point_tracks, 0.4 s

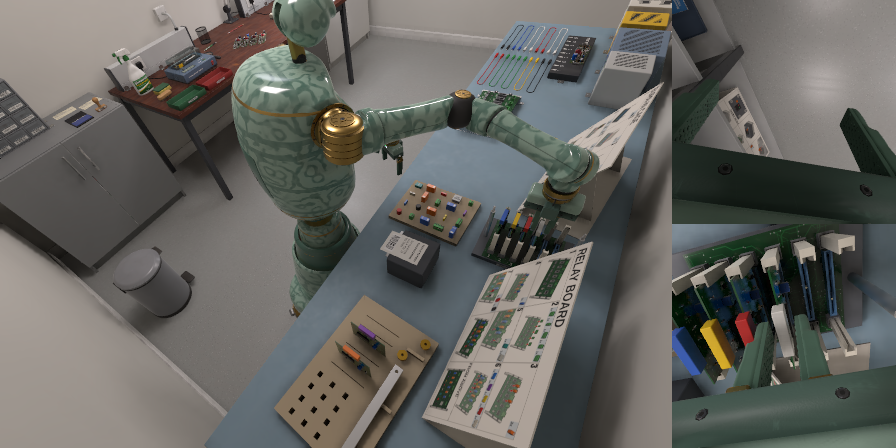R 532 7 868, 15 63 76, 82 34 -45, 21. L 244 -259 1457, 15 63 77, -42 -66 62, 110. Base. Camera 1697, -15 -62 -77
0: (556.3, 193.2, 0.777)
1: (531.7, 222.9, 0.877)
2: (548.9, 228.3, 0.859)
10: (390.4, 140.9, 1.365)
11: (383.4, 155.4, 1.497)
12: (399.1, 171.8, 1.416)
base: (0.000, 0.000, 0.000)

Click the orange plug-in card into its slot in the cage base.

0: (556.2, 186.4, 0.748)
1: (530.8, 217.5, 0.849)
2: (548.4, 223.7, 0.830)
10: (390.4, 140.9, 1.365)
11: (383.4, 155.4, 1.497)
12: (399.1, 171.8, 1.417)
